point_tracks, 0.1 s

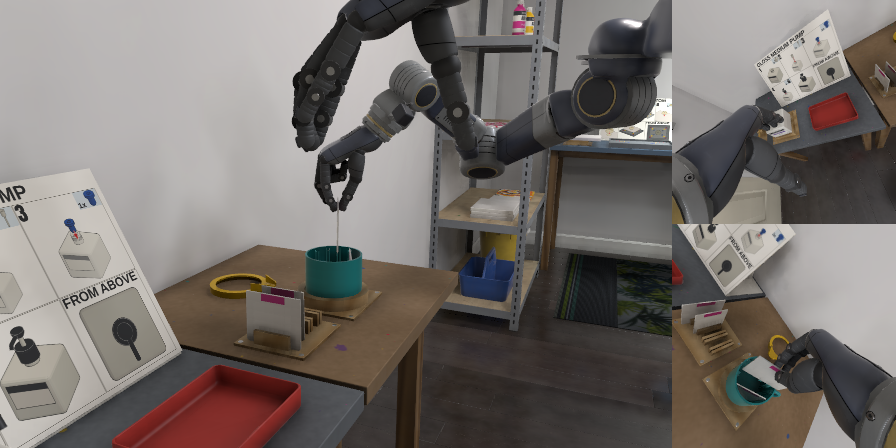R 4 -37 1028, -7 95 29, -100 -7 -3, 0, tips 15 40 125, 24 54 125, 7 54 126, -9 41 60, -21 40 55. L 41 -70 456, 0 97 25, 99 4 -14, 96, tips 15 12 123, 21 -106 124, 4 -106 125, -13 -107 122, -28 -104 102. Base. Camera 399, 0 -97 -24
0: (342.4, 133.3, 0.993)
1: (342.9, 202.3, 1.028)
2: (331.4, 201.6, 1.028)
3: (0.015, 0.040, 0.125)
4: (0.024, 0.054, 0.125)
5: (0.007, 0.054, 0.126)
6: (-0.009, 0.041, 0.060)
7: (-0.021, 0.040, 0.055)
10: (391.3, -34.6, 0.427)
11: (464.0, 133.5, 0.448)
12: (313.7, 131.2, 0.464)
13: (0.015, 0.012, 0.123)
14: (0.021, -0.106, 0.124)
15: (0.004, -0.106, 0.125)
16: (-0.013, -0.107, 0.122)
17: (-0.028, -0.104, 0.102)
base: (0.000, 0.000, 0.000)

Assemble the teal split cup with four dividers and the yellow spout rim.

0: (342.3, 135.5, 0.992)
1: (343.7, 204.4, 1.028)
2: (332.3, 203.8, 1.027)
3: (0.015, 0.045, 0.123)
4: (0.023, 0.052, 0.124)
5: (0.006, 0.051, 0.124)
6: (-0.010, 0.041, 0.060)
10: (391.8, -34.7, 0.426)
11: (464.2, 133.6, 0.448)
12: (313.9, 131.1, 0.464)
